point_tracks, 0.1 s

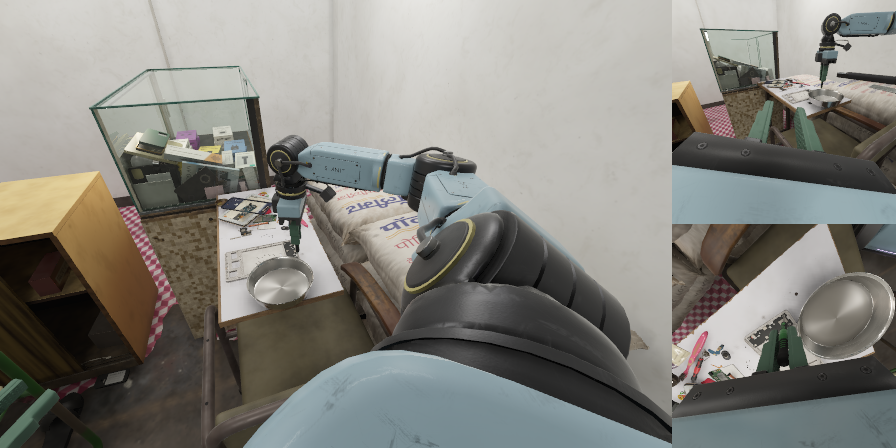R -97 32 708, -1 82 57, -5 57 -82, 12. L -363 205 342, 18 -56 81, 95 31 0, 30. Camera 1236, 0 -82 -57
0: (291.4, 192.7, 0.640)
1: (296.2, 232.2, 0.721)
2: (294.1, 240.1, 0.695)
10: (-121.3, 545.7, 0.244)
11: (47.3, 403.7, 0.342)
12: (6.6, 390.5, 0.342)

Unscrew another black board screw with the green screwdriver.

0: (291.4, 193.1, 0.641)
1: (295.9, 233.9, 0.717)
2: (294.5, 239.0, 0.700)
10: (-121.5, 546.0, 0.244)
11: (47.2, 403.9, 0.342)
12: (6.4, 390.6, 0.341)
